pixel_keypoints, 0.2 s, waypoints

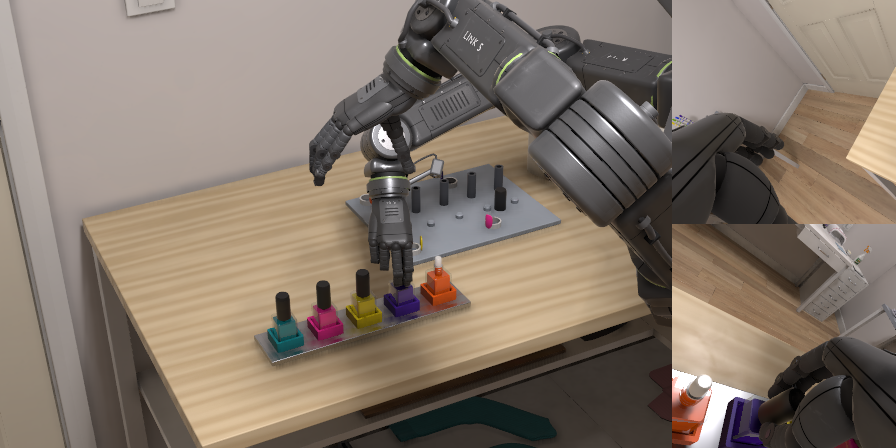R 98 75 1689, 4 87 50, 2 50 -87, 18, tips 12 24 104, 20 54 106, 6 54 105, -8 33 55, -18 33 50. L 32 -63 1253, 4 86 50, 100 -4 -1, 81, tips 13 10 103, 18 -89 104, 3 -90 105, -11 -90 102, -24 -88 86. Base. Camera 993, -4 -86 -51

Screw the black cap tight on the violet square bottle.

R562470500562565499564583502t500501500i499497499m500498499r500500500l500500500 L524266500 B500500500
